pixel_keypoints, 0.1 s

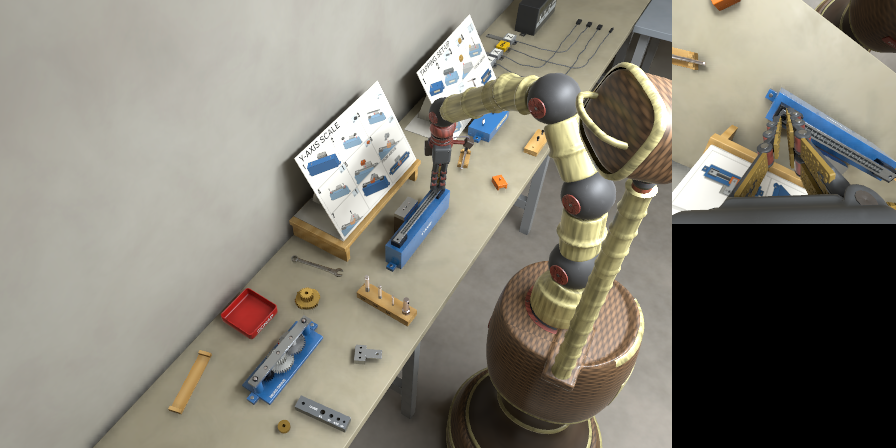R 317 -130 1889, 6 65 76, -3 76 -65, 7. Base. Camera 1472, -7 -66 -75

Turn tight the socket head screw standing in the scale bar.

R602393501601433499599438504 B500500500
